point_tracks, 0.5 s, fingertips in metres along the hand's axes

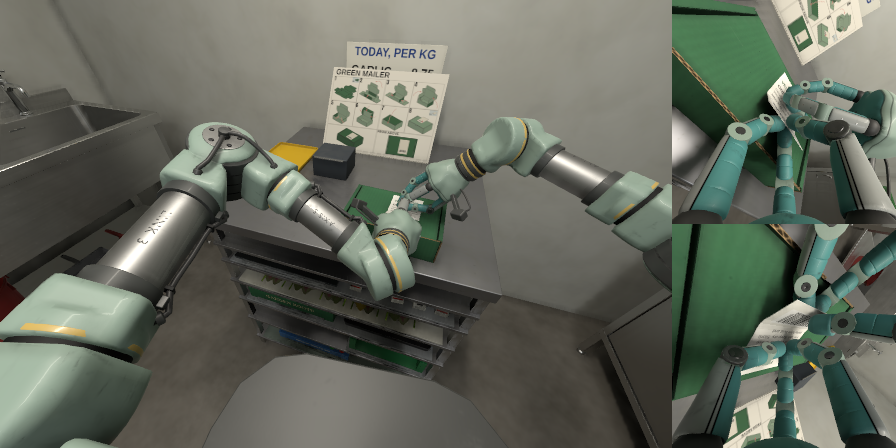R 168 -48 606, -59 41 69, -71 -67 -21, 2, tips 0 -6 143, 8 7 147, -7 7 147. L 148 -13 564, 35 -31 88, 13 -92 -37, 2, tips 0 12 145, 6 -3 145, -8 -4 145. Base. Head 11 41. Camera 1302, 0 -75 -66
0: (449.0, 176.6, 0.523)
1: (407.0, 206.3, 0.609)
2: (401.2, 200.1, 0.604)
3 thumb: (0.000, -0.006, 0.143)
4 index: (0.008, 0.007, 0.147)
5 middle: (-0.007, 0.007, 0.147)
10: (393.3, 236.2, 0.458)
11: (401.9, 212.5, 0.560)
12: (399.7, 221.7, 0.568)
13 thumb: (0.000, 0.012, 0.145)
14 index: (0.006, -0.003, 0.145)
15 middle: (-0.008, -0.004, 0.145)
base: (0.000, 0.000, 0.000)
head: (0.200, 0.722)

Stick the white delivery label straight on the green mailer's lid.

0: (448.7, 177.1, 0.524)
1: (406.6, 206.5, 0.609)
2: (401.3, 200.8, 0.605)
3 thumb: (0.000, -0.005, 0.141)
4 index: (-0.005, 0.000, 0.137)
5 middle: (0.008, -0.003, 0.137)
10: (392.9, 236.4, 0.457)
11: (403.0, 206.6, 0.554)
12: (398.0, 227.4, 0.573)
13 thumb: (0.000, 0.020, 0.147)
14 index: (0.022, -0.013, 0.146)
15 middle: (-0.022, -0.012, 0.147)
